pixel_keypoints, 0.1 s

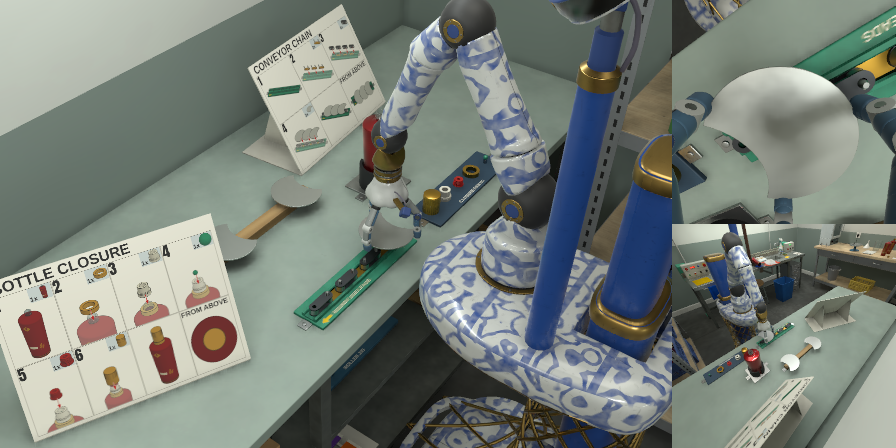R 110 13 1847, 1 77 64, -99 -8 11, 118, tips 0 -70 147, 57 33 147, -57 32 147. Base. Camera 1253, 0 -77 -64

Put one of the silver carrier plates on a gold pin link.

R550445502576513502521506501t500507501i488493501m511494501
